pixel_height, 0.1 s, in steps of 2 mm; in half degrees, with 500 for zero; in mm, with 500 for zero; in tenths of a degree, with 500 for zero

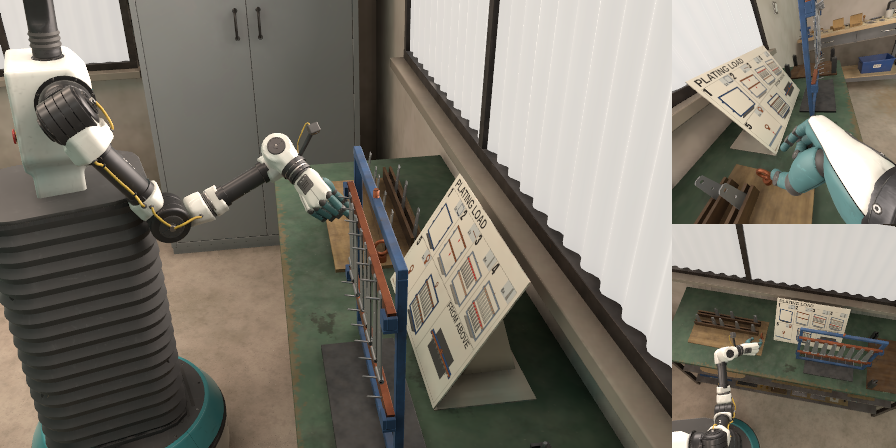R 10 750 1387, 75 66 6, 9 -1 -100, 17, tips 14 24 124, 15 70 125, 6 43 74, -10 40 66, -21 39 59. Base. Camera 1681, -2 49 87, 100 3 0

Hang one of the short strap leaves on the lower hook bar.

R349210465500500500499t500500500i500500500m500500500r500500500l500500500 B527531500
